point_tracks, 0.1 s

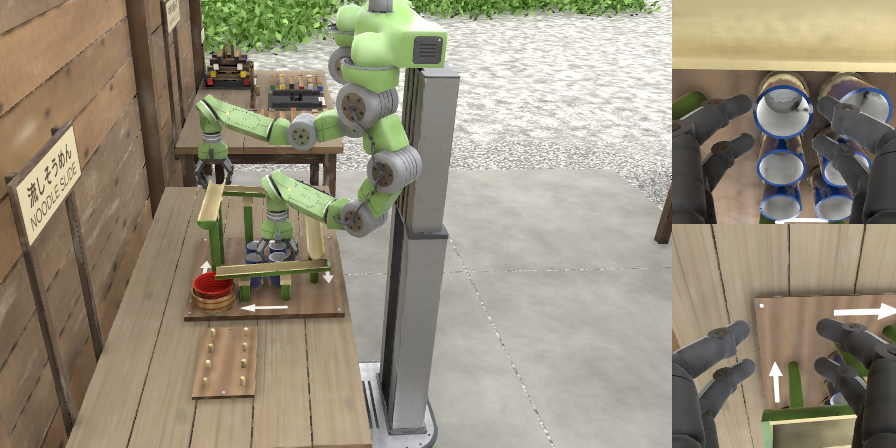R -404 -138 2069, -3 88 47, 100 -1 8, 52, tips 18 -34 146, 18 34 147, -18 34 147, -18 -34 147. L -177 114 1879, -3 88 47, -100 1 -9, 51, tips 19 34 146, 18 -33 146, -18 -34 146, -18 34 146. Base. Camera 1086, 3 -88 -47
0: (211.9, 148.0, 2.013)
1: (203.4, 181.8, 2.066)
2: (225.1, 181.6, 2.072)
3: (0.018, -0.034, 0.146)
4: (0.018, 0.034, 0.147)
5: (-0.018, 0.034, 0.147)
6: (-0.018, -0.034, 0.147)
10: (276.3, 225.8, 1.823)
11: (265.1, 260.8, 1.876)
12: (288.5, 260.4, 1.882)
13: (0.019, 0.034, 0.146)
14: (0.018, -0.033, 0.146)
15: (-0.018, -0.034, 0.146)
16: (-0.018, 0.034, 0.146)
base: (0.000, 0.000, 0.000)

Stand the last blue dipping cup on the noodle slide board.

3: (0.018, -0.033, 0.146)
5: (-0.018, 0.035, 0.147)
6: (-0.018, -0.033, 0.147)
10: (276.1, 225.3, 1.823)
11: (265.0, 260.4, 1.876)
12: (288.6, 260.0, 1.882)
13: (0.019, 0.033, 0.146)
14: (0.018, -0.034, 0.146)
